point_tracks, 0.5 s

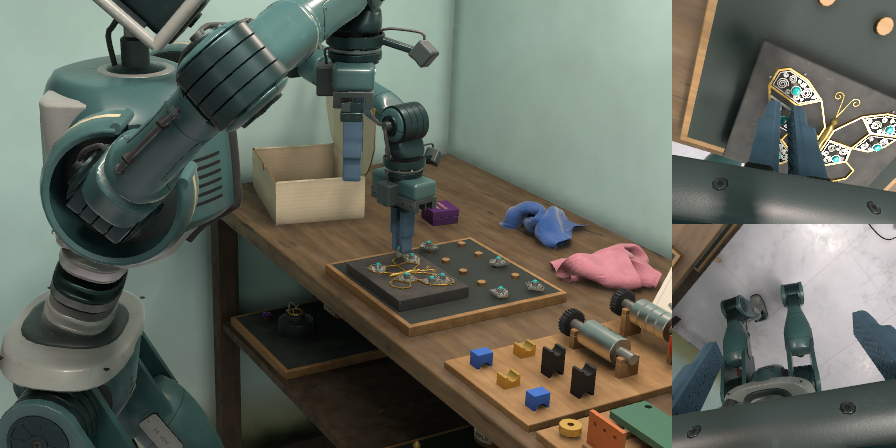R 21 -83 1367, -1 94 35, -4 35 -94, 110. L 110 33 1871, 0 94 34, 61 27 -74, 8. Base. Camera 1567, 1 -94 -35
0: (353.9, 57.8, 1.326)
1: (353.6, 140.3, 1.428)
2: (350.6, 171.1, 1.306)
10: (402.7, 173.9, 1.830)
11: (406.6, 244.9, 1.860)
12: (395.5, 240.1, 1.881)
base: (0.000, 0.000, 0.000)

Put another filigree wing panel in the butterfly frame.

0: (354.2, 58.1, 1.326)
1: (353.8, 140.6, 1.428)
2: (350.7, 171.4, 1.306)
10: (403.4, 180.2, 1.833)
11: (406.2, 250.9, 1.865)
12: (395.5, 246.1, 1.884)
